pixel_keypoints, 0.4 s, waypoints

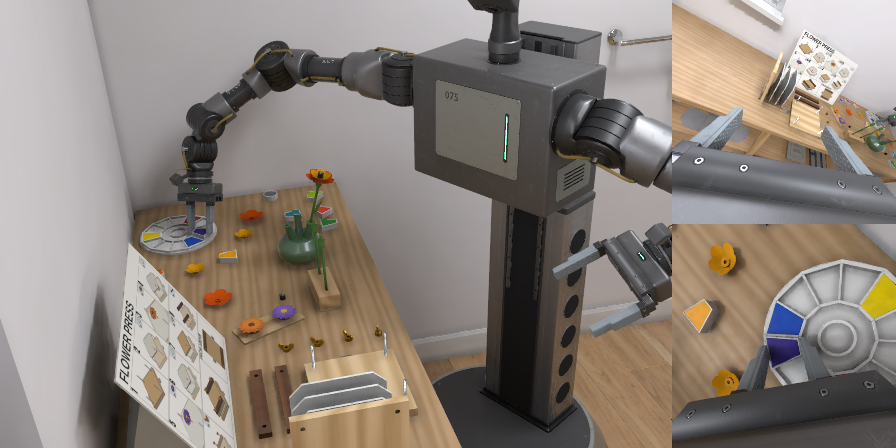R -356 13 1995, -1 99 11, -93 -5 36, 42. L 369 113 1148, -86 48 15, -24 -65 72, 110. Base. Camera 962, -6 -88 -47

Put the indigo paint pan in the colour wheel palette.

R364439500378508499352506502 L812554500 B500500500
